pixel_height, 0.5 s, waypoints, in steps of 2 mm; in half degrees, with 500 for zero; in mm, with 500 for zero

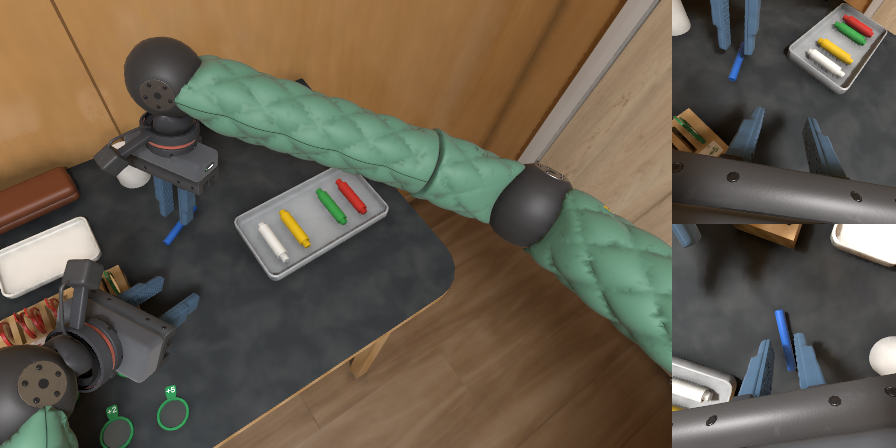R -192 559 343, -12 96 -26, -91 0 41, 23. L -168 539 204, 33 64 70, 91 -1 -42, 43. Camera 1419, 7 86 51, 100 -8 0

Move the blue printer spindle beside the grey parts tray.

R179218418500501500500 L172294440500498500500
